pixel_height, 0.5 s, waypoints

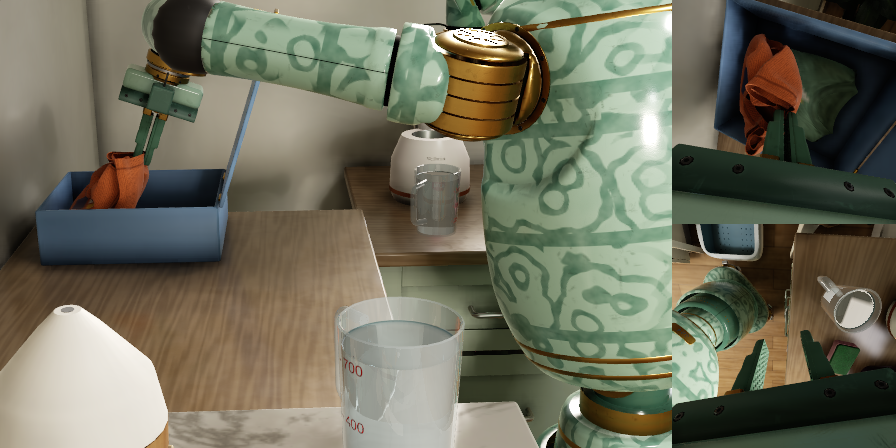R 195 311 1455, 0 100 0, -33 0 94, 40. L -284 330 1363, -34 94 -2, 93 34 13, 4. Base. Camera 460, 0 31 95, 100 0 0

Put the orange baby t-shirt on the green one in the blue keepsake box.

R462127149 L155166113500503490502 B500500500
